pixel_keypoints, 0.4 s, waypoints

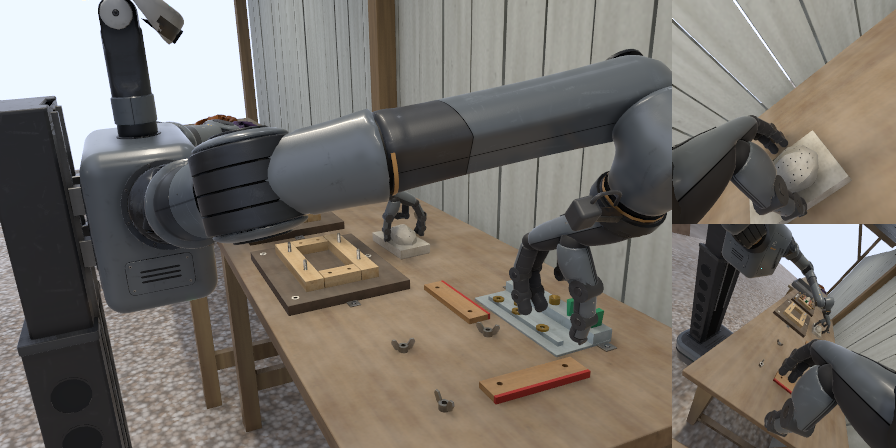R 231 95 619, 5 94 32, -36 -28 89, 54, tips 17 12 124, 27 82 125, 6 82 125, -13 40 66. L 168 21 1457, 6 94 33, -91 18 -36, 73, tips 16 -2 124, 28 -91 125, 6 -92 125, -13 -40 66. Base. Camera 542, -6 -94 -32

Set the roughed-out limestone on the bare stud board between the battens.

Rt500500500i500500500m500500500r500501499 L565442500552515502580507498t500494500i500507500m500508500r500500500 B500500500
